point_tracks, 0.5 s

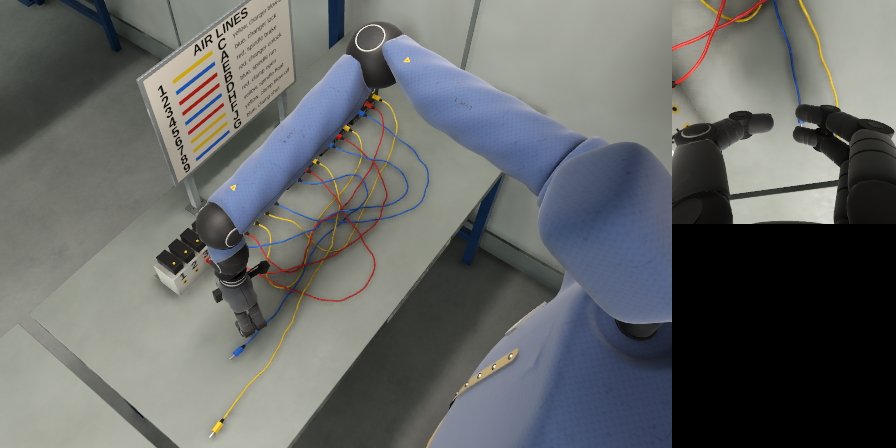R -220 209 1406, -4 56 82, 57 69 -44, 24, tips 0 -24 158, 15 22 160, -15 22 160. Base. Camera 2230, 0 -56 -83
0: (234.9, 288.8, 1.307)
1: (234.9, 306.4, 1.416)
2: (244.5, 320.7, 1.396)
3: (0.000, -0.024, 0.158)
4: (0.015, 0.022, 0.160)
5: (-0.015, 0.022, 0.160)
base: (0.000, 0.000, 0.000)

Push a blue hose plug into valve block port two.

0: (237.9, 309.6, 1.313)
1: (237.9, 326.6, 1.421)
2: (250.6, 338.7, 1.404)
4: (0.015, 0.023, 0.160)
